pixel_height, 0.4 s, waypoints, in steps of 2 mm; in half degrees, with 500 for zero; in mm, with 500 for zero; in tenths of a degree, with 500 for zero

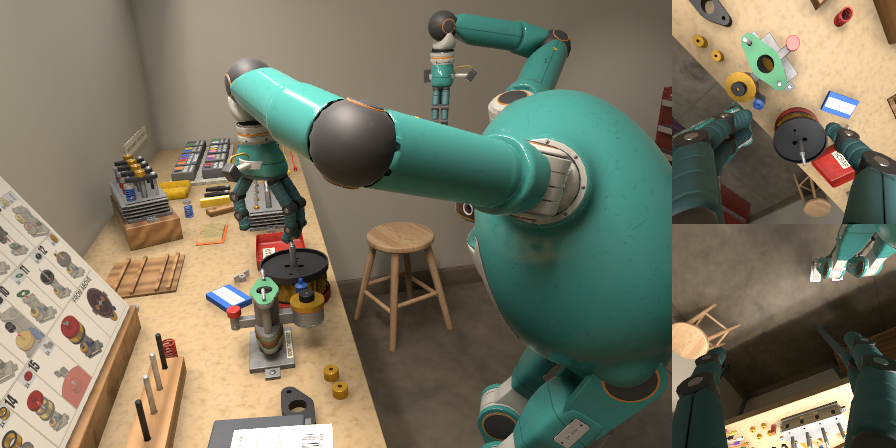R 257 293 1403, 0 100 0, -26 0 -96, 126, tips 0 -75 146, 12 74 147, -12 74 147. L -132 330 830, 1 100 2, -84 0 54, 82, tips 0 56 146, 12 -43 147, -12 -45 147. Base. Camera 1374, -2 37 93, 100 6 0

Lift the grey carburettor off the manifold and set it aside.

R441121541 L259250514498434501478t500485500i500507500m500509500 B500500500
